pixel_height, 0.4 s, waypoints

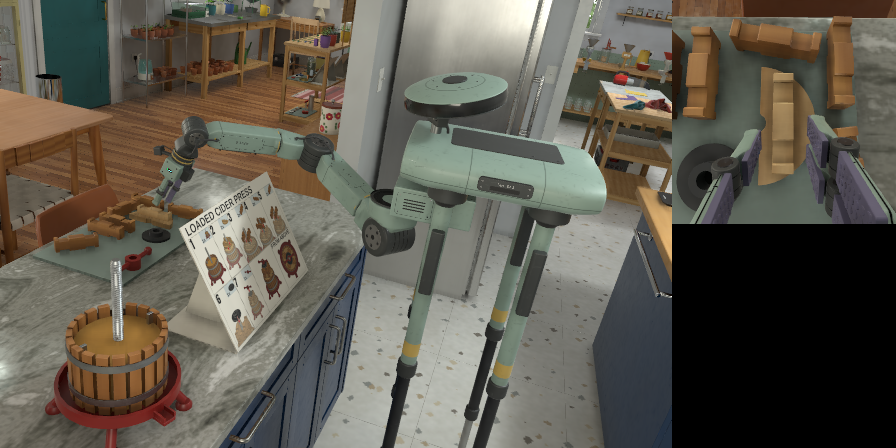R -432 713 1617, -40 91 14, 32 0 95, 39. Base. Camera 808, 5 41 91, 99 -13 0

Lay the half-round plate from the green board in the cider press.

R161208056 B500500500
